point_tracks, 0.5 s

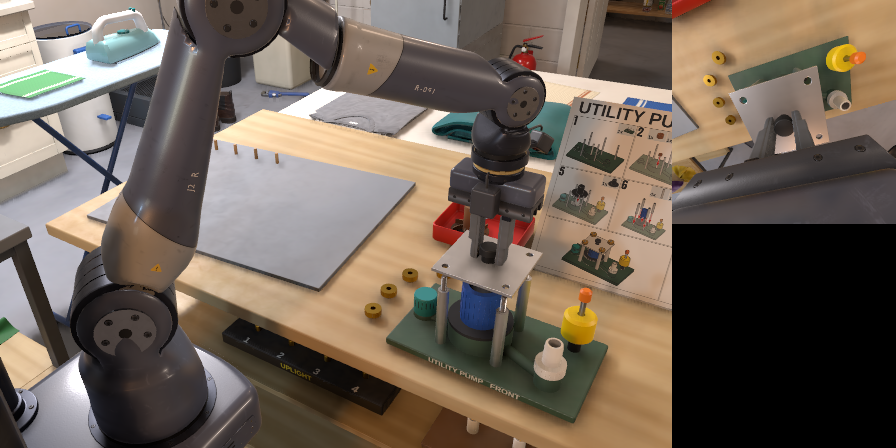R 209 37 843, 4 85 52, 82 27 -50, 25. Base. Camera 651, -4 -85 -53
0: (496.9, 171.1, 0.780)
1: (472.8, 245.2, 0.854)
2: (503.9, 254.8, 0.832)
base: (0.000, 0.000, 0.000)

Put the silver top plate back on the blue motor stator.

0: (496.2, 180.2, 0.788)
1: (480.8, 255.5, 0.856)
2: (494.6, 259.8, 0.846)
